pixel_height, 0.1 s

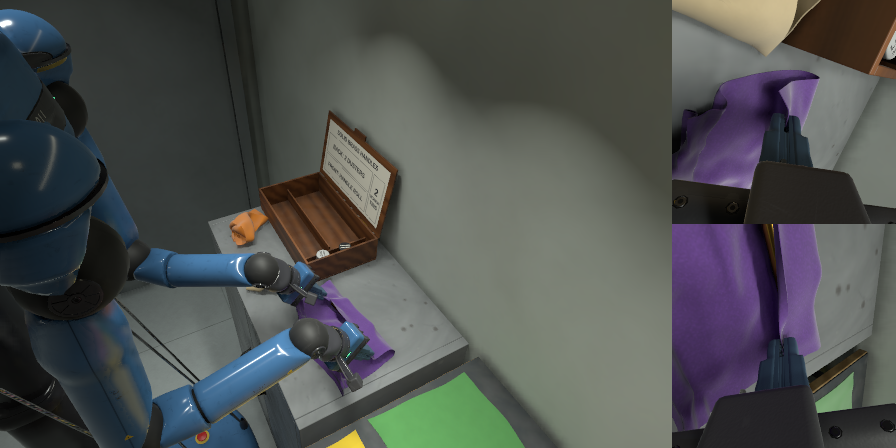R 69 842 539, 53 77 36, 63 -64 43, 2. L -42 840 711, 54 76 36, 63 -65 43, 2. Base. Camera 880, 0 65 76, 100 0 0

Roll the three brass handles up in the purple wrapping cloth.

R364352036499500501498 L318293038499500502498 B500500500
